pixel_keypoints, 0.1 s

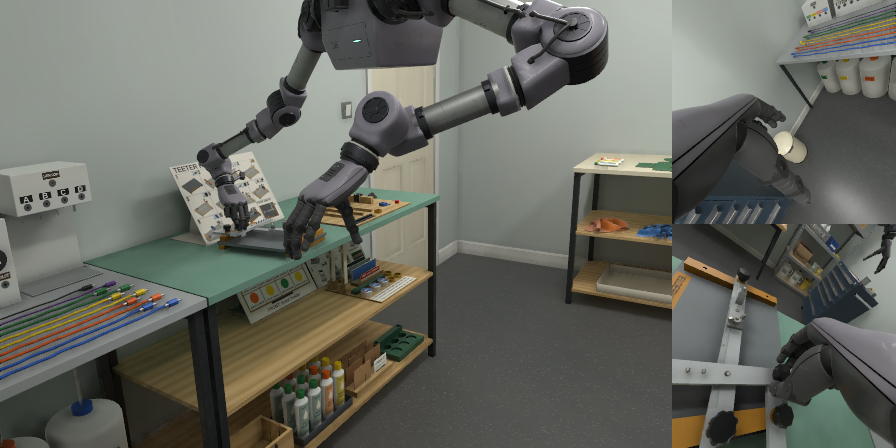R -320 4 1824, 3 97 25, 58 19 -80, 28, tips 15 25 124, 22 68 125, 5 68 125, -11 40 66, -27 38 59. L -19 31 903, 4 97 26, 91 -14 39, 96, tips 15 12 123, 26 -105 124, 5 -106 125, -16 -106 122, -40 -102 103. Base. Camera 541, -4 -97 -26

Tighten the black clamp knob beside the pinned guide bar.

R401447499399498499408502502t500501500i500500500m500500500r500500500l500500500 L484420500519519500455535500 B500500500
